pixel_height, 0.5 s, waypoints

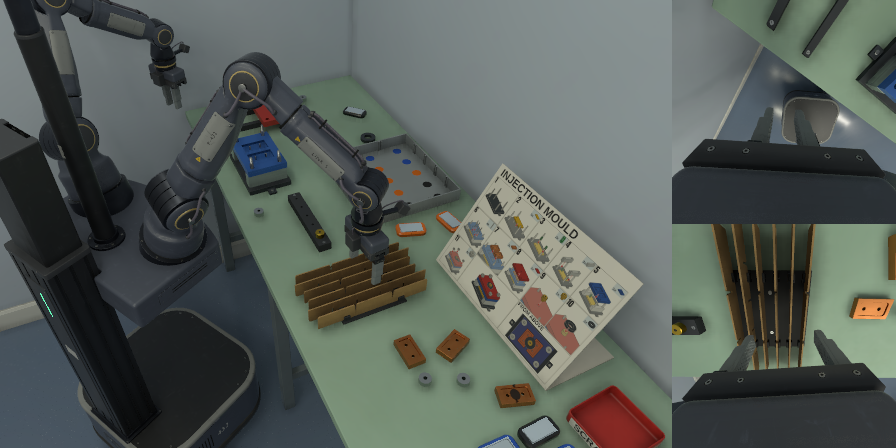R 64 941 895, 0 100 0, 50 0 -87, 85. L -506 901 1555, 0 100 -1, 80 -1 -60, 30. Base. Camera 1058, 0 67 74, 100 0 0

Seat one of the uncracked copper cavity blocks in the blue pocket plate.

R413328089500511500500 L173102157 B500500500
